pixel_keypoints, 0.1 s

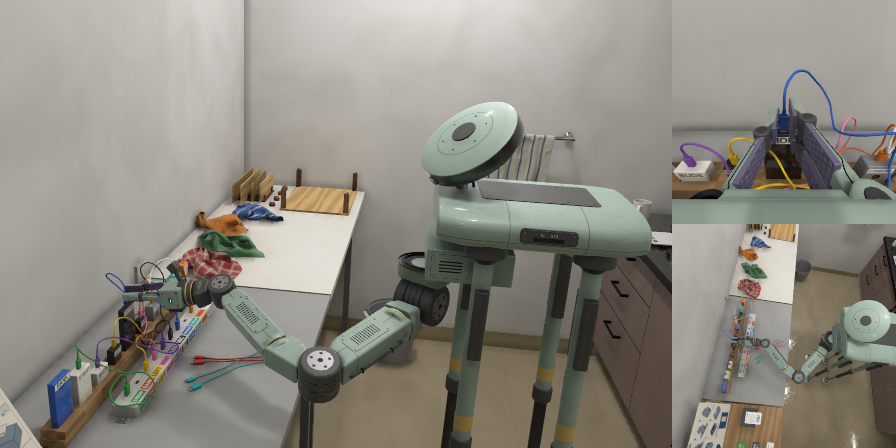R -525 182 1708, -99 5 15, 13 -30 95, 11. Base. Camera 1734, 4 -95 -31

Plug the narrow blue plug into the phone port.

R340608503295615506298610500
